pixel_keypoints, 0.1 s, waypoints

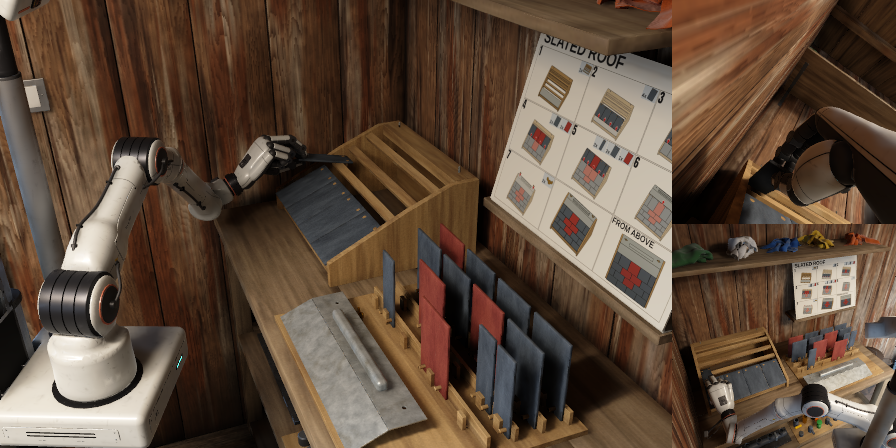R -101 -187 2030, 90 1 45, 19 -91 -36, 0, tips 22 55 176, 34 77 178, 9 77 177, -14 61 80, -31 59 72. Base. Camera 928, -4 -89 -46

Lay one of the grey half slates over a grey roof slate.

R422398502461411503463397501t502524491i497487495m498488494r500499500l501500500 B499500500
